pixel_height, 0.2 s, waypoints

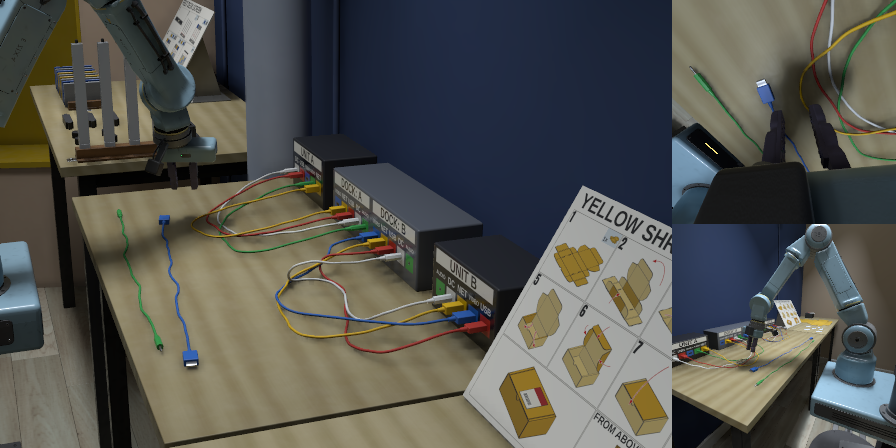R -294 523 1790, 1 97 26, 100 -1 -1, 26. Base. Camera 608, 0 32 95, 100 0 0

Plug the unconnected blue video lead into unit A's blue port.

R153183079500480500502 B500499500
